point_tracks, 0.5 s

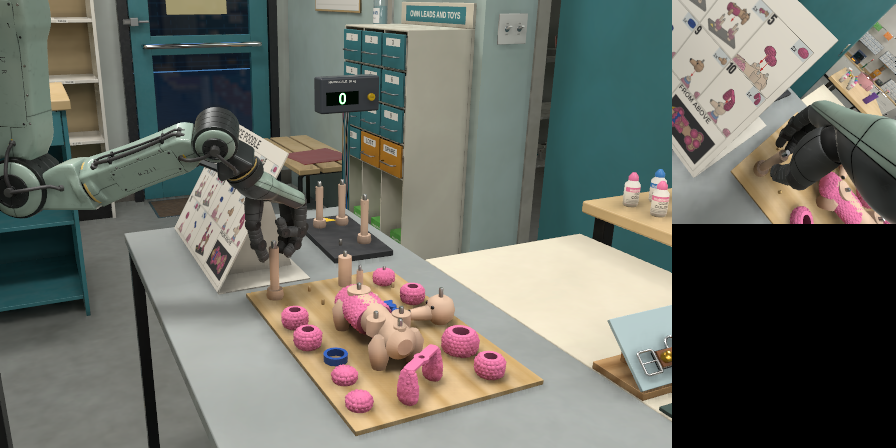R -114 46 1261, 0 95 31, 75 -21 63, 29, tips 19 32 149, 31 80 150, 8 80 150, -14 48 80. Camera 1327, 0 -95 -32
0: (271.5, 184.8, 1.223)
1: (262.3, 251.0, 1.246)
2: (283.6, 244.9, 1.277)
3: (0.019, 0.032, 0.149)
4: (0.031, 0.080, 0.150)
5: (0.008, 0.080, 0.150)
6: (-0.014, 0.048, 0.080)

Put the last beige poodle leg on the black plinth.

0: (271.3, 193.3, 1.229)
1: (262.3, 259.1, 1.251)
2: (283.7, 252.8, 1.282)
3: (0.019, 0.032, 0.148)
4: (0.031, 0.081, 0.150)
